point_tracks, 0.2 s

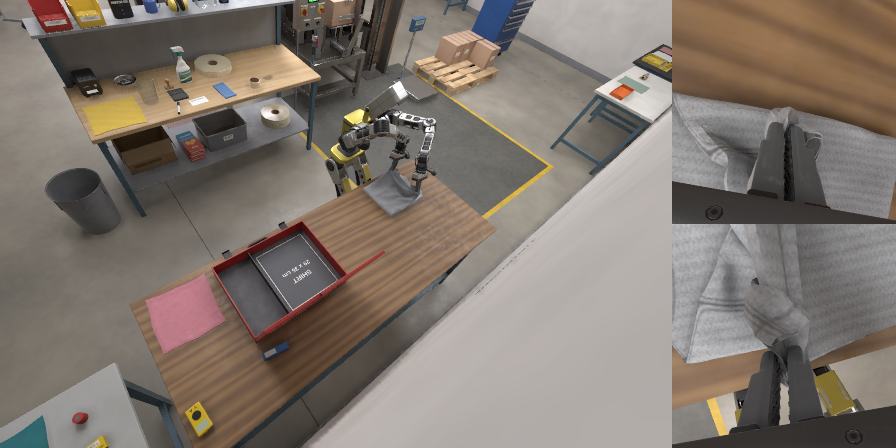R 386 -379 2088, -20 75 63, -73 31 -61, 8. L 524 -218 1991, -3 87 49, -73 31 -60, 4. Base. Camera 1512, 13 -59 -80
0: (398.2, 150.8, 2.013)
1: (393.5, 166.4, 2.097)
2: (390.9, 167.2, 2.079)
10: (419.7, 171.2, 1.932)
11: (415.5, 189.5, 1.984)
12: (417.6, 188.6, 1.998)
base: (0.000, 0.000, 0.000)

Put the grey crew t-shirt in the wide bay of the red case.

0: (399.8, 151.5, 2.034)
1: (394.7, 167.1, 2.116)
2: (392.2, 167.8, 2.098)
10: (421.1, 171.8, 1.954)
11: (416.6, 189.8, 2.003)
12: (418.3, 189.2, 2.016)
